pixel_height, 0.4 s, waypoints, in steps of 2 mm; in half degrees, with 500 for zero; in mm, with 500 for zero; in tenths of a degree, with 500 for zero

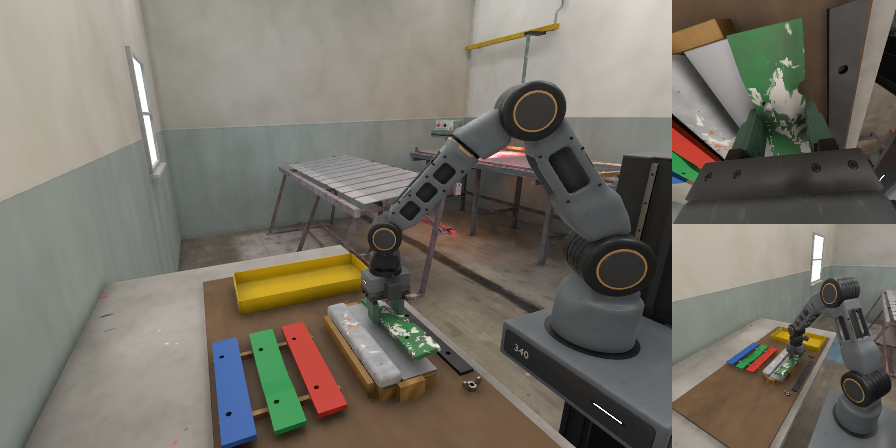R 97 433 705, 1 100 0, 95 -1 31, 47. Base. Camera 1404, -1 30 95, 100 3 0

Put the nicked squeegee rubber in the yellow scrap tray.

R384302497500500500499 B500500500
